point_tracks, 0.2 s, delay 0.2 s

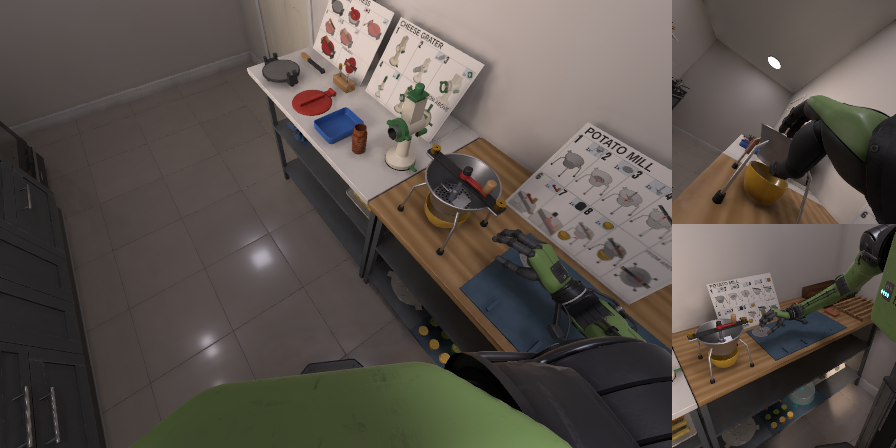R 404 61 679, -48 -30 82, -30 -82 -48, 50, tips 15 14 124, 24 79 125, 6 79 125, -10 40 66. Base. Camera 1632, 0 -52 -85
0: (555.4, 269.6, 0.581)
1: (500.0, 258.8, 0.696)
2: (499.5, 236.6, 0.662)
3: (0.015, 0.014, 0.124)
4: (0.024, 0.079, 0.125)
5: (0.006, 0.079, 0.125)
6: (-0.010, 0.040, 0.066)
base: (0.000, 0.000, 0.000)

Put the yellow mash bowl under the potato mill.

done
